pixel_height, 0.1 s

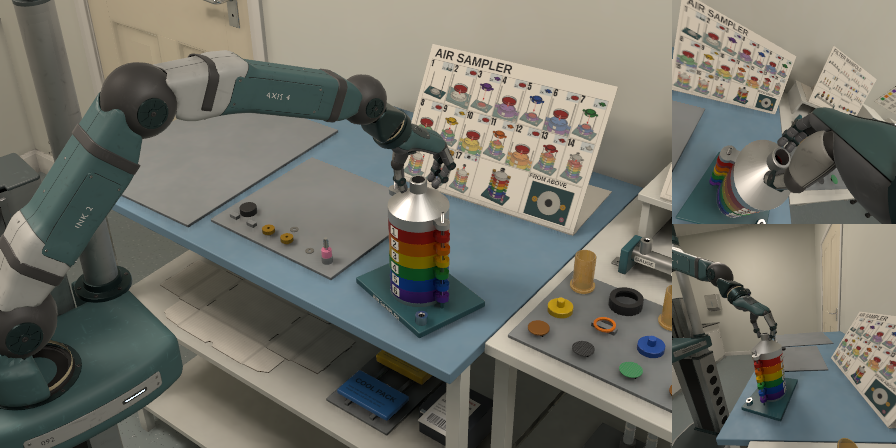R 94 836 1353, -5 99 14, 94 0 35, 41, tips 15 19 124, 21 75 125, 4 74 125. Base. Camera 1085, -3 56 83, 100 6 0

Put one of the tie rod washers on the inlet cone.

R417177256496494498499t500500500i500500500m500500500 B500500500
